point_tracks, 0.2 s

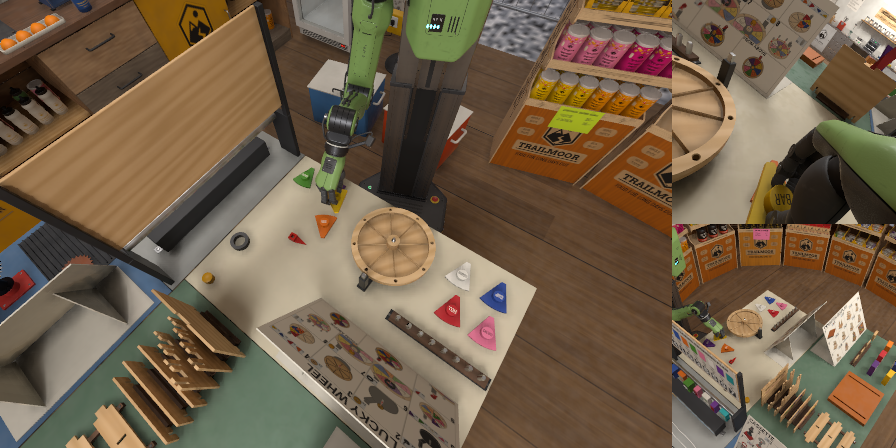R -1 -84 896, 9 47 88, -47 80 -38, 22, tips 15 26 124, 24 63 126, 6 64 125, -10 42 56. Base. Camera 849, -6 -46 -89
0: (330.3, 169.7, 0.790)
1: (337.9, 189.5, 0.904)
2: (331.2, 200.3, 0.888)
3: (0.015, 0.026, 0.124)
4: (0.024, 0.063, 0.126)
5: (0.006, 0.064, 0.125)
6: (-0.010, 0.042, 0.056)
base: (0.000, 0.000, 0.000)

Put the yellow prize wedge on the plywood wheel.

0: (336.2, 170.1, 0.783)
1: (342.2, 191.6, 0.894)
2: (338.3, 198.9, 0.884)
3: (0.016, 0.041, 0.120)
4: (0.023, 0.055, 0.124)
5: (0.006, 0.058, 0.122)
6: (-0.010, 0.043, 0.056)
